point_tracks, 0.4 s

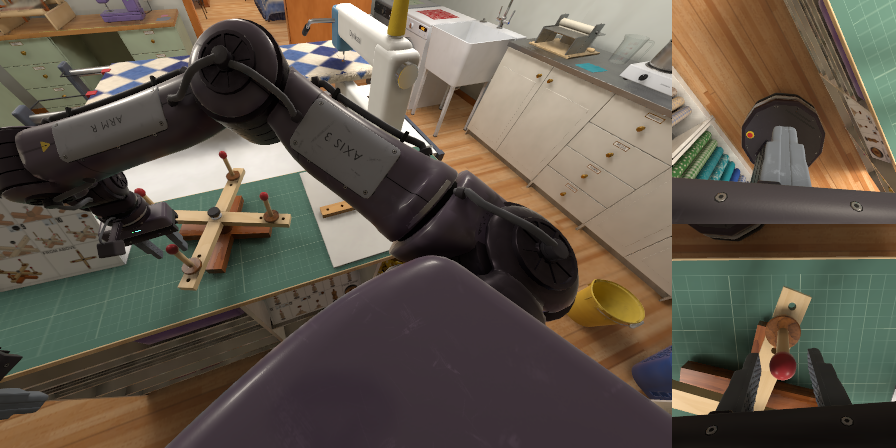R -382 58 517, -1 59 81, -92 32 -24, 42. L -419 243 306, -1 58 81, 27 -78 56, 0. Base. Head -44 54. Camera 655, 0 -59 -81
0: (131.6, 216.4, 0.420)
1: (184.0, 243.5, 0.525)
2: (154.5, 252.7, 0.510)
10: (-114.9, 409.3, 0.208)
11: (35.5, 392.4, 0.311)
12: (20.2, 410.5, 0.300)
base: (0.000, 0.000, 0.000)
head: (-0.764, 0.943)

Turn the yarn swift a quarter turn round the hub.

0: (131.6, 216.0, 0.420)
1: (174.7, 246.1, 0.520)
2: (164.2, 249.4, 0.514)
10: (-114.7, 409.2, 0.208)
11: (35.6, 392.4, 0.311)
12: (20.3, 410.4, 0.300)
